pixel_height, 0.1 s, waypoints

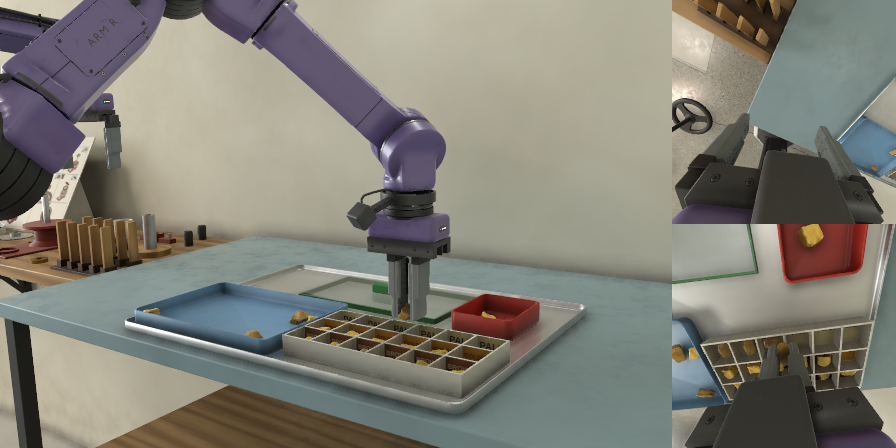R 86 267 886, -1 100 0, 83 1 -56, 16. L -454 97 1298, 0 100 0, 95 0 -33, 94. Base. Camera 327, -1 17 99, 100 3 0

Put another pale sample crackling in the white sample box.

R423315053500505500498 L089161230 B500500501
